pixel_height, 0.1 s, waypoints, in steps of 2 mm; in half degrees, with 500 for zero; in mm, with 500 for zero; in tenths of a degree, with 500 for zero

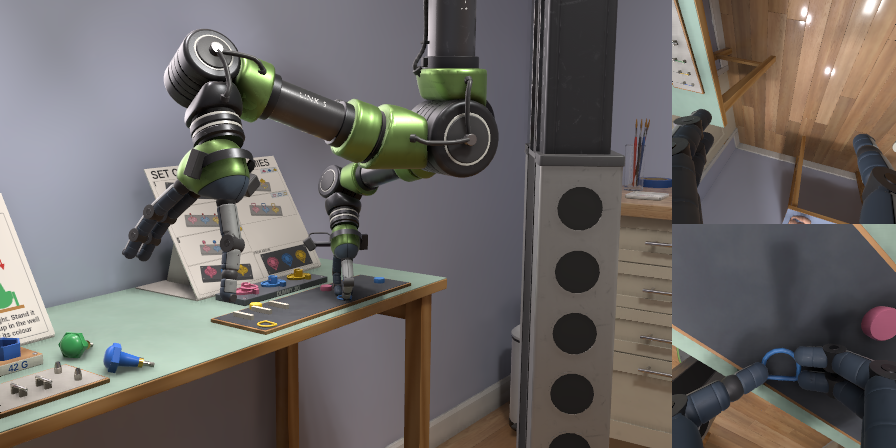R 17 435 1730, 0 100 0, -10 0 99, 22, tips 0 -22 129, 12 17 131, -12 19 131. L -176 207 969, -33 93 -13, 79 20 -58, 126, tips 0 75 145, 12 -74 147, -12 -74 147. Base. Camera 1264, 0 16 99, 100 0 0

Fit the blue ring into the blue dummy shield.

R344291420500500500486t500507498i500497498m500496498 L181266528 B500500500
